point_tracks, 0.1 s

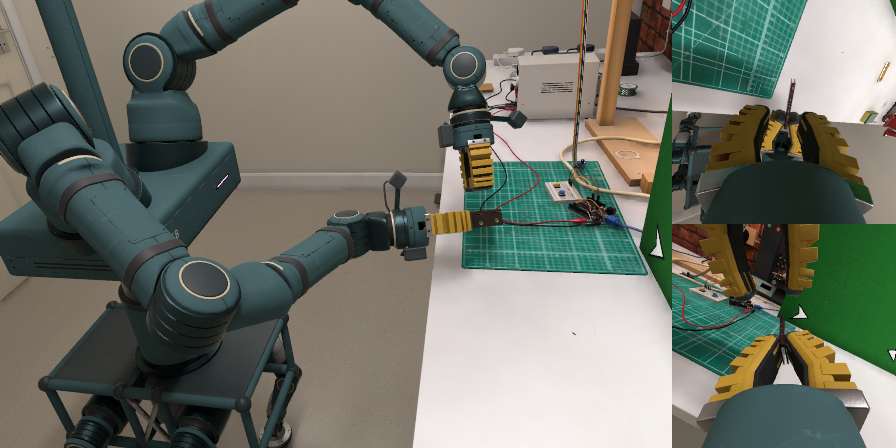R 216 -4 926, 99 -11 -2, -2 -3 -100, 3. L 244 -70 934, 12 99 2, -2 2 -100, 34. Camera 1324, -11 -86 -50
0: (391.7, 228.6, 0.928)
1: (460.3, 220.8, 0.937)
2: (463.1, 220.3, 0.914)
10: (469.0, 113.1, 0.931)
11: (480.9, 181.7, 0.907)
12: (473.3, 183.4, 0.960)

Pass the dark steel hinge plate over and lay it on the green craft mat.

0: (393.0, 225.7, 0.934)
1: (461.0, 218.0, 0.944)
2: (464.0, 218.0, 0.921)
10: (468.7, 117.9, 0.933)
11: (481.7, 186.2, 0.907)
12: (474.1, 188.0, 0.959)
